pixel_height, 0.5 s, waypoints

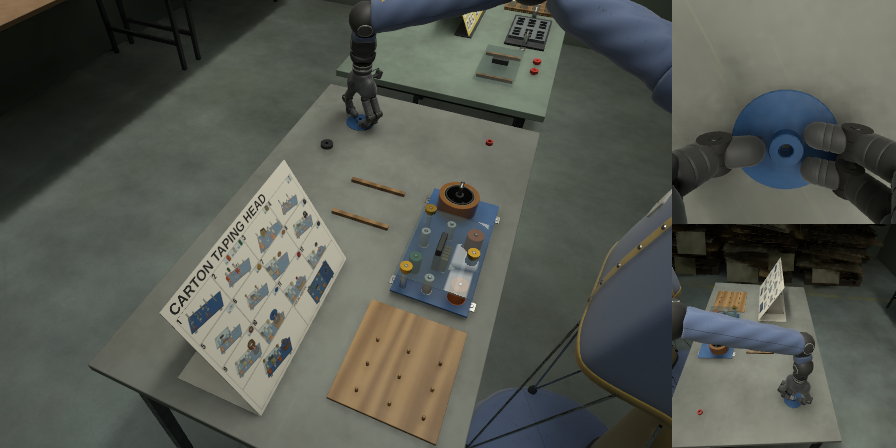R 83 894 1322, 0 100 0, 60 0 -80, 28, tips 0 -26 159, 15 24 160, -15 24 160. Base. Camera 903, 0 73 69, 100 0 0

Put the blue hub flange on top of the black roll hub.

R359120006499500500490t500505500i500495500m500495500 B500500499
